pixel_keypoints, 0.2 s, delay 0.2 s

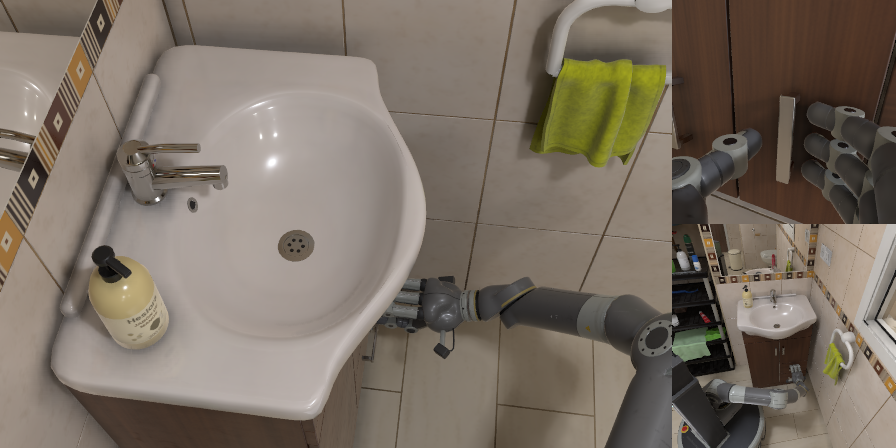R 84 172 1600, -91 9 40, -38 -54 -75, 39, tips 0 -33 176, 30 29 178, 0 29 178, -30 29 178. Camera 1709, -5 -54 -84

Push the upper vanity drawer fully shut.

R608626501554639498546621502t500509498i500496499m500496499r500496499
